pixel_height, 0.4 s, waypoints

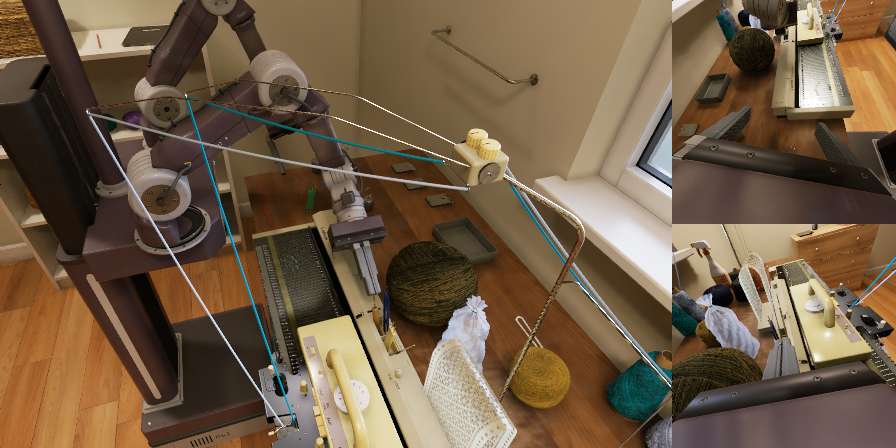R 70 643 554, 25 49 -83, -96 0 -29, 1. L -93 610 976, 37 63 -69, -92 34 -19, 110. Camera 789, 0 65 76, 100 0 0

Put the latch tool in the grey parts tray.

R370233249531507468499 L302160180500500500500
